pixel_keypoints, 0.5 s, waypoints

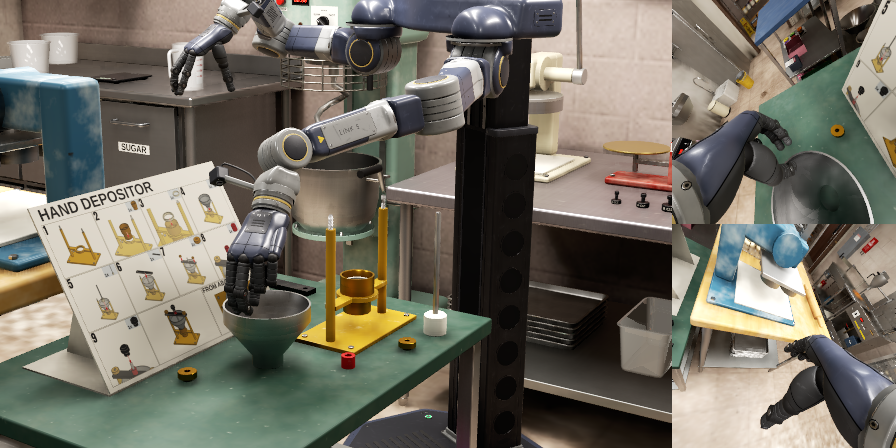R -283 -295 2223, -1 97 26, -89 11 -43, 96, tips 15 -12 123, 21 106 124, 4 106 125, -13 107 122, -28 104 102. L -131 117 1539, 0 97 26, 33 -25 91, 24, tips 15 -27 125, 24 -66 125, 6 -66 125, -10 -40 66, -22 -39 60. Base. Camera 1419, 0 -97 -26

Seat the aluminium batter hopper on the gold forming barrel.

R368212500t500500500 L411529506418637504407649507t500500499i500500500m500500500r500500500l500500500 B500500500
